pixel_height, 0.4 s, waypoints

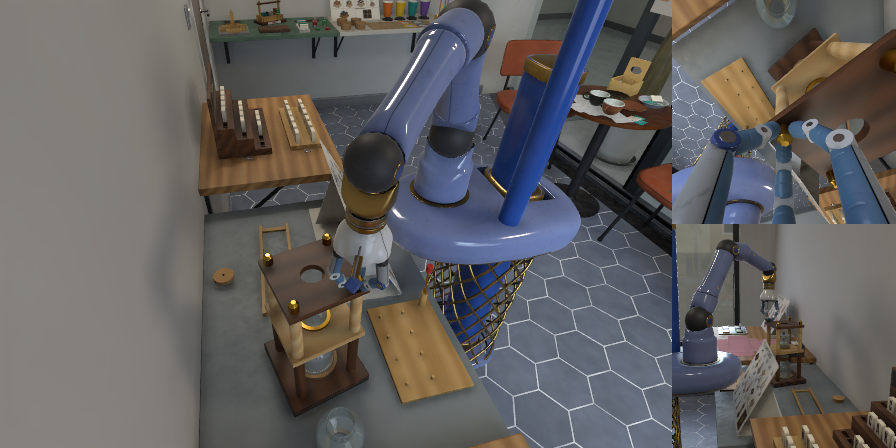R 46 494 441, -1 99 13, -74 -9 66, 12, tips 0 -13 146, 12 8 146, -13 7 146. Base. Camera 815, 1 64 77, 100 -2 0

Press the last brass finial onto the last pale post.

R357279322487500500503t500498500i501500500m499500500
